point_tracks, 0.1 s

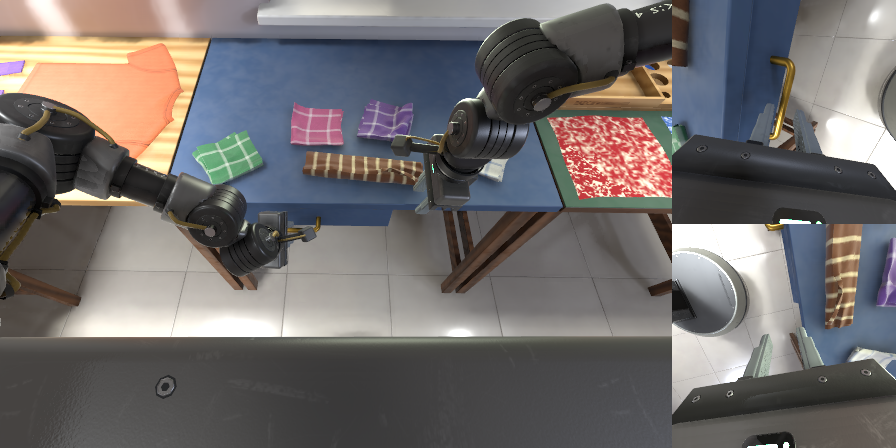R 158 -48 608, -14 33 93, 0 -94 34, 35. L -110 20 762, 17 -11 98, -1 99 12, 28. Base. Head 0 62. Camera 1412, 0 -47 -88
0: (451.3, 164.2, 0.496)
1: (422.1, 210.6, 0.599)
2: (419.4, 183.5, 0.617)
10: (267.8, 240.1, 0.644)
11: (287.2, 242.0, 0.765)
12: (287.2, 221.2, 0.759)
base: (0.000, 0.000, 0.000)
head: (-0.001, 1.081)

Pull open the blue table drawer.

0: (451.5, 164.2, 0.497)
1: (422.2, 210.6, 0.599)
2: (419.6, 183.5, 0.618)
10: (268.1, 240.0, 0.645)
11: (287.6, 241.8, 0.766)
12: (287.6, 221.1, 0.760)
head: (-0.004, 1.082)
